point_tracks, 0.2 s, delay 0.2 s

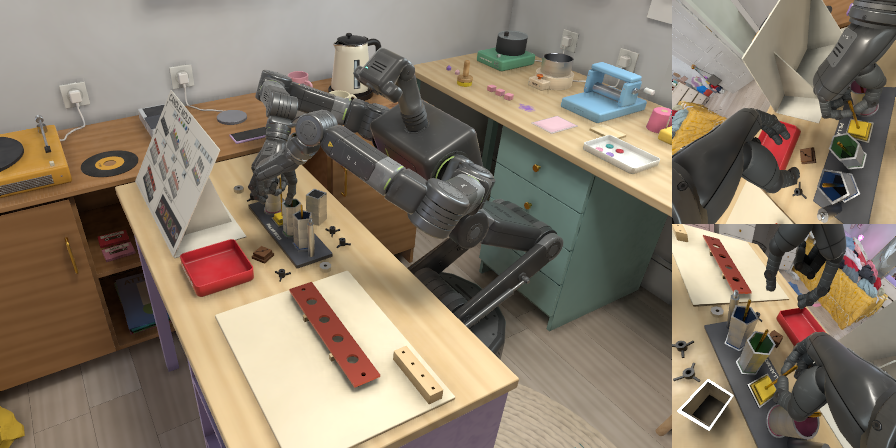R -145 -77 1477, 13 86 49, -43 50 -75, 0, tips 18 36 107, 19 52 108, 6 44 67, -10 42 59, -21 41 54. L -140 -61 1338, 0 82 57, 98 11 -15, 44, tips 15 -17 124, 24 -76 125, 6 -76 125, -10 -40 66, -21 -39 60. Base. Camera 878, 0 -82 -57
0: (270.1, 150.1, 1.418)
1: (280.8, 191.3, 1.485)
2: (276.8, 194.8, 1.470)
3: (0.018, 0.036, 0.107)
4: (0.019, 0.052, 0.108)
5: (0.006, 0.044, 0.067)
6: (-0.010, 0.042, 0.059)
7: (-0.021, 0.041, 0.054)
10: (271.9, 151.0, 1.269)
11: (288.2, 198.2, 1.333)
12: (261.9, 195.4, 1.342)
13: (0.015, -0.017, 0.124)
14: (0.024, -0.076, 0.125)
15: (0.006, -0.076, 0.125)
16: (-0.010, -0.040, 0.066)
17: (-0.021, -0.039, 0.060)
base: (0.000, 0.000, 0.000)

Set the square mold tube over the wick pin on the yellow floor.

0: (270.6, 153.2, 1.423)
1: (281.0, 194.2, 1.489)
2: (277.0, 197.7, 1.474)
3: (0.018, 0.038, 0.106)
4: (0.020, 0.050, 0.107)
6: (-0.010, 0.041, 0.060)
7: (-0.021, 0.040, 0.054)
10: (271.8, 151.1, 1.269)
11: (288.2, 198.3, 1.333)
12: (261.8, 195.5, 1.343)
15: (0.006, -0.077, 0.125)
16: (-0.010, -0.040, 0.065)
